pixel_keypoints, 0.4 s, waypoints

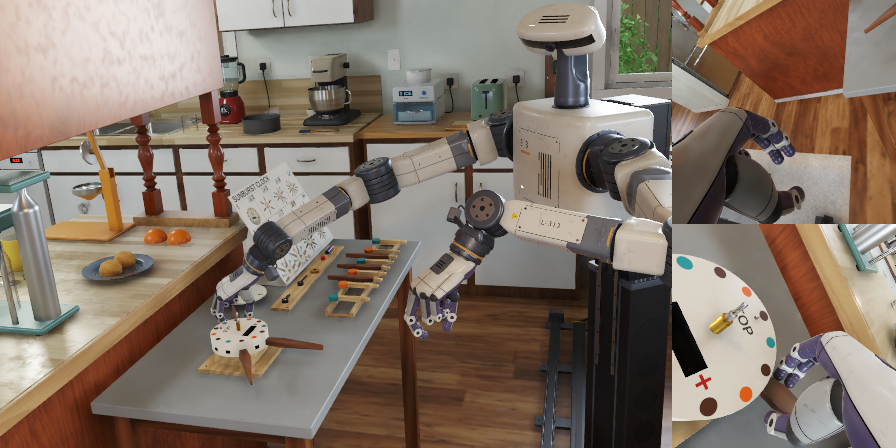R -240 231 1778, 3 88 48, -97 13 -18, 32, tips 14 23 125, 24 71 126, 6 71 126, -10 41 58, -22 40 53. L 172 181 1296, 7 95 30, 95 -16 27, 32, tips 15 -24 124, 24 -70 125, 6 -70 125, -10 -40 66, -21 -39 59. Base. Camera 1593, -8 -95 -30

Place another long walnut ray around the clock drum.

R394565496412625497387631496t500499500i500500500m500500500r500500505l501499506 L594557500610648501582656500t500500500i500501500m500501500r500500500l499500500 B500500500
